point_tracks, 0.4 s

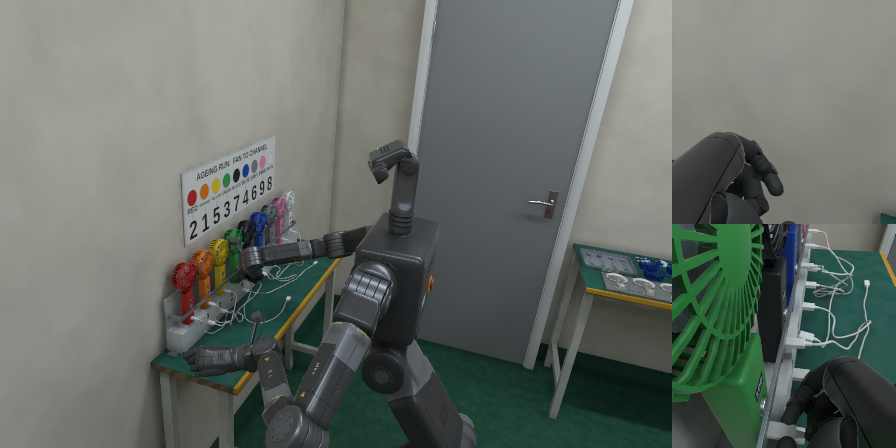R -365 216 1870, -60 66 46, 45 -20 87, 0, tips 14 36 105, 19 57 107, 7 45 62, -10 42 56, -22 41 51. L -366 364 1315, -57 38 73, 82 21 53, 12, tips 18 -28 107, 17 -66 108, 6 -44 74, -10 -40 66, -22 -39 60. Base. Camera 1023, 7 -92 -38
0: (255.5, 260.2, 1.815)
1: (237.4, 280.6, 1.861)
2: (240.6, 279.0, 1.879)
3: (0.014, 0.036, 0.105)
4: (0.019, 0.057, 0.107)
5: (0.007, 0.045, 0.062)
6: (-0.010, 0.042, 0.056)
7: (-0.022, 0.041, 0.051)
10: (215.5, 350.6, 1.227)
11: (203.9, 359.3, 1.324)
12: (192.2, 358.5, 1.307)
13: (0.018, -0.028, 0.107)
14: (0.017, -0.066, 0.108)
15: (0.006, -0.044, 0.074)
16: (-0.010, -0.040, 0.066)
17: (-0.022, -0.039, 0.060)
base: (0.000, 0.000, 0.000)

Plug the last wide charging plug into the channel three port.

0: (254.3, 259.2, 1.816)
1: (236.2, 279.6, 1.862)
2: (239.4, 278.0, 1.880)
3: (0.021, 0.054, 0.095)
4: (0.022, 0.040, 0.096)
6: (-0.010, 0.042, 0.057)
7: (-0.021, 0.040, 0.052)
10: (215.2, 350.6, 1.228)
11: (203.6, 359.3, 1.324)
12: (191.9, 358.6, 1.307)
13: (0.018, -0.027, 0.107)
17: (-0.021, -0.039, 0.059)
